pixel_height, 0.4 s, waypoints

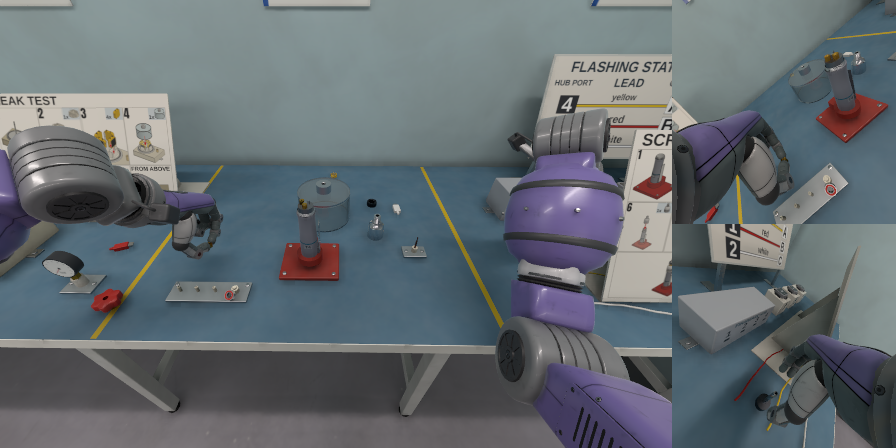R 415 331 372, 0 100 0, 99 0 16, 54, tips 15 13 124, 24 81 125, 6 81 125, -10 40 66. L -219 317 314, 0 100 0, -16 0 -99, 0, tips 18 -36 106, 19 -55 108, 7 -44 69, -10 -41 60. Base. Head 0 40. Camera 418, 0 64 77, 100 0 0

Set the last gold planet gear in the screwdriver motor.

R549231086500500500501t500500500i500500500m500500500r500500499 L271199174500447501501t500498499i500501499m500500500r500500500 B500500500 E500500
